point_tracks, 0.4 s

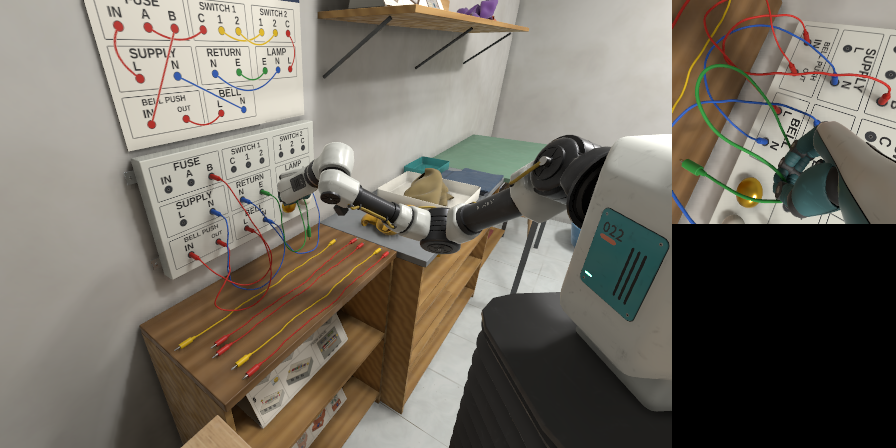R -112 -69 925, -10 12 99, -95 30 -13, 0, tips 13 42 123, 20 47 117, 5 44 113, -10 40 66, -21 39 60. Base. Camera 1404, 0 -88 -47
0: (293.5, 188.4, 0.807)
1: (297.9, 197.1, 0.926)
2: (291.0, 199.2, 0.924)
3: (0.013, 0.042, 0.123)
4: (0.020, 0.047, 0.117)
5: (0.005, 0.044, 0.113)
6: (-0.010, 0.040, 0.066)
7: (-0.021, 0.039, 0.060)
base: (0.000, 0.000, 0.000)

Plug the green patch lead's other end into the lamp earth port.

0: (296.4, 189.6, 0.789)
1: (303.4, 198.4, 0.909)
2: (296.2, 200.2, 0.908)
3: (0.018, 0.054, 0.118)
4: (0.020, 0.038, 0.112)
5: (0.005, 0.040, 0.110)
6: (-0.010, 0.041, 0.066)
7: (-0.021, 0.039, 0.059)
